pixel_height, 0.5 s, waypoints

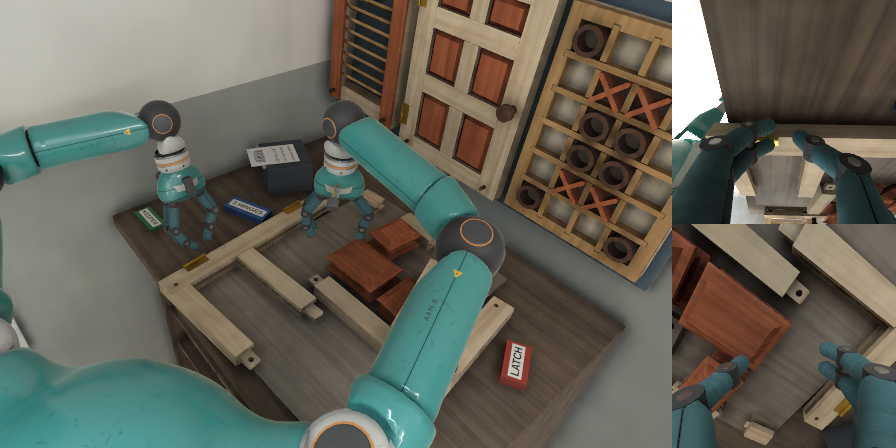R 38 647 745, 0 100 -1, -99 0 12, 76, tips 0 -47 145, 12 46 147, -12 46 146. L -229 680 742, 23 94 -25, 72 0 69, 18, tips 0 18 146, 12 -17 147, -12 -17 147. Base. Camera 742, 4 65 76, 100 -6 0

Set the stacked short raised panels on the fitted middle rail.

R379221093501576499501t500500500i500500500m500500500 L198236062500500500501t500500500i500500500 B500500500
